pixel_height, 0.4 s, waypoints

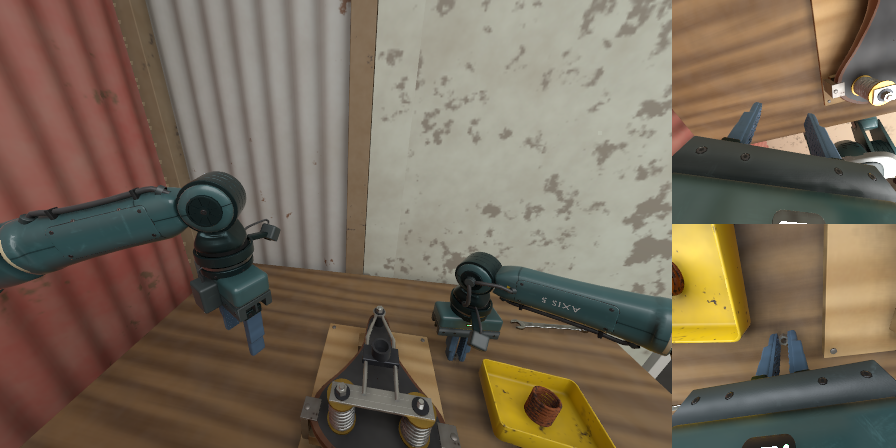R 257 453 350, 1 100 1, -100 1 10, 12. L -142 292 262, 0 100 1, 77 0 -64, 60. Base. Camera 468, 0 40 92, 100 0 0

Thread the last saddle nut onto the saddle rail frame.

R455347029500496500488 B500500500
